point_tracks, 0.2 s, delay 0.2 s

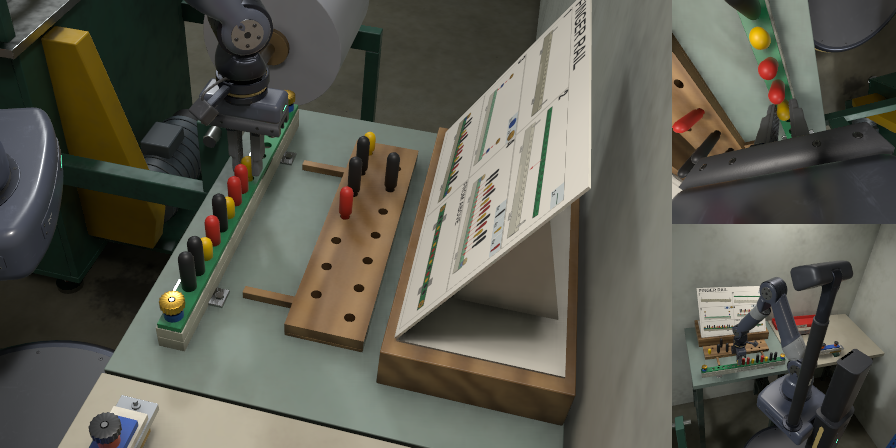R -127 -86 1092, -3 74 67, -97 -19 16, 17. Base. Camera 745, 4 -74 -67
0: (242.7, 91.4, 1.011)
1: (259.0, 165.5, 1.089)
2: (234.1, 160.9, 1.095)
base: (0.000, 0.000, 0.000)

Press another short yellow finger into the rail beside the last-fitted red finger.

0: (242.7, 104.8, 1.025)
1: (255.9, 176.5, 1.103)
2: (237.3, 173.0, 1.107)
